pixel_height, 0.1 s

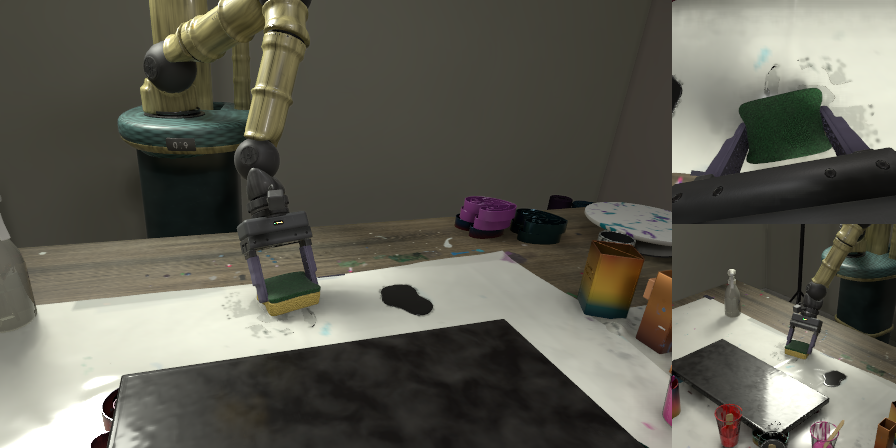R -62 379 644, 29 83 -48, -85 -1 -52, 79. Camera 402, 2 38 93, 100 -4 0

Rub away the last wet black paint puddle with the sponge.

R300300020500500500499
